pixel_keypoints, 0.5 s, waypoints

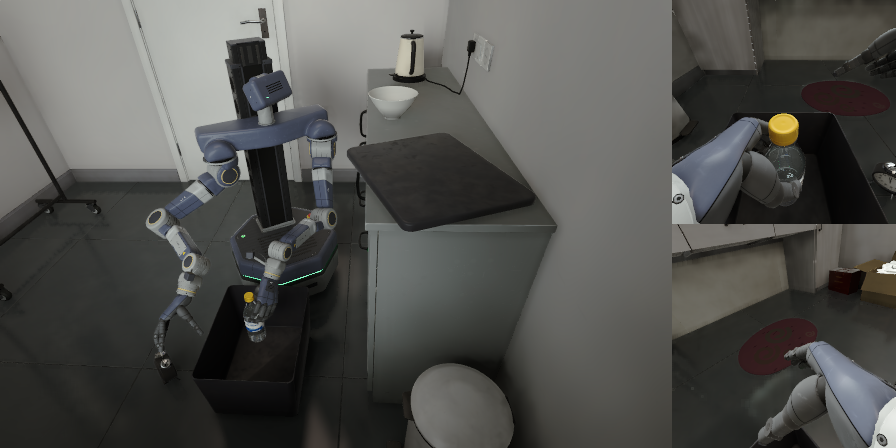R -479 358 1131, 37 93 -10, -88 31 -36, 96, tips 15 -12 123, 21 106 124, 4 106 125, -13 107 122, -28 104 102. L -301 312 1314, -54 75 38, -22 -57 79, 55, tips 16 -15 124, 21 -84 125, 4 -85 125, -12 -80 121, -28 -83 109. Camera 1353, -4 -81 -59

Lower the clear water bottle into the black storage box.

R337630523368672523331696524t500500500i500500500m500500500 L433607521417631515418650525t502480496i500510499m500506499r501503499l500500500
